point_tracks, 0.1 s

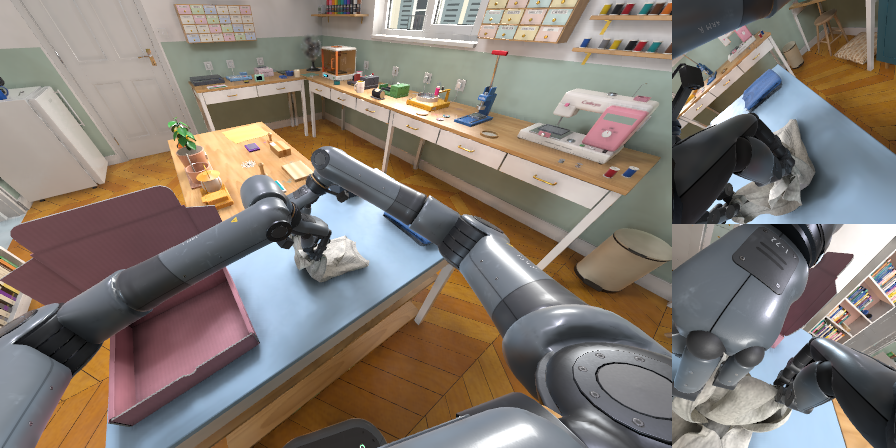R -116 17 652, -10 75 65, -94 13 -30, 0, tips 15 39 124, 24 53 126, 6 49 124, -13 48 121. L -56 80 581, -8 77 63, -84 29 -46, 0, tips 15 -44 123, 24 -50 125, 6 -59 124, -13 -49 120. Base. Head -14 43. Camera 580, 0 -73 -68
0: (294.6, 194.2, 0.574)
1: (298.6, 228.2, 0.655)
2: (291.7, 229.1, 0.649)
3: (0.015, 0.039, 0.124)
4: (0.024, 0.053, 0.126)
5: (0.006, 0.049, 0.124)
6: (-0.013, 0.048, 0.121)
10: (314.5, 217.6, 0.505)
11: (310.1, 255.4, 0.576)
12: (316.9, 252.7, 0.585)
13: (0.015, -0.044, 0.123)
14: (0.024, -0.050, 0.125)
15: (0.006, -0.059, 0.124)
16: (-0.013, -0.049, 0.120)
base: (0.000, 0.000, 0.000)
head: (-0.250, 0.750)

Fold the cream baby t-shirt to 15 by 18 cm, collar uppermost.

0: (283.7, 199.5, 0.568)
1: (286.4, 233.5, 0.647)
2: (279.2, 234.2, 0.640)
3: (0.019, 0.061, 0.115)
4: (0.023, 0.039, 0.119)
5: (0.006, 0.045, 0.122)
6: (-0.012, 0.049, 0.121)
10: (302.0, 222.7, 0.502)
11: (296.5, 261.3, 0.568)
12: (303.6, 258.8, 0.578)
13: (0.020, -0.069, 0.111)
14: (0.022, -0.035, 0.118)
15: (0.006, -0.051, 0.121)
16: (-0.013, -0.048, 0.121)
head: (-0.248, 0.749)
